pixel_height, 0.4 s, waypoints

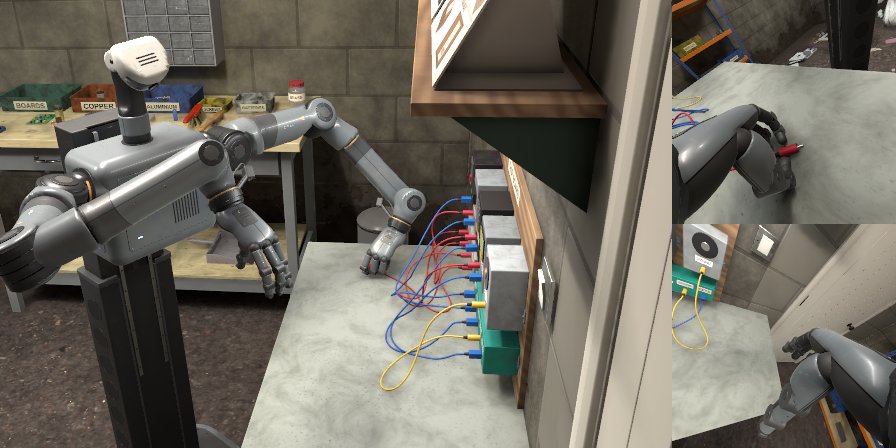R -157 660 1123, 0 100 0, 73 0 -68, 96, tips 17 -13 122, 29 106 123, 6 107 125, -18 107 121. L 80 1003 1702, -16 98 14, 55 -3 84, 9, tips 18 -29 107, 26 -64 109, 6 -44 75, -13 -40 67. Base. Camera 1002, -1 45 89, 100 3 0

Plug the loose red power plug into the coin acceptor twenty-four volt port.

R261272341 L374270000500500500498t499498500i500502500m500500500r500500500 B500500500
